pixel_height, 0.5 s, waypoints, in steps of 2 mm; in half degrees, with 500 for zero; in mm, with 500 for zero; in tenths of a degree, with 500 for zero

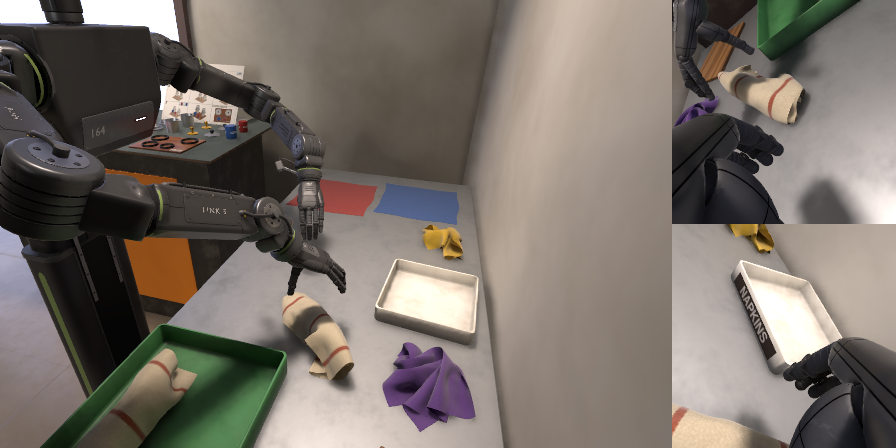R -29 478 610, 3 100 1, 96 -3 27, 81, tips 13 -11 103, 18 88 105, 3 90 106, -10 90 102, -24 88 86. L -67 472 858, 0 100 5, -9 -5 99, 81, tips 13 11 103, 18 -89 104, 4 -90 105, -11 -91 102, -24 -88 86. Base. Camera 1383, 1 48 88, 100 -3 0

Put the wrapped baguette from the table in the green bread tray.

R316306438500479500500t500500500i500501499m500500500l500500500 Lt500500500i500499500m500500500r500500500l500500500 B500500500
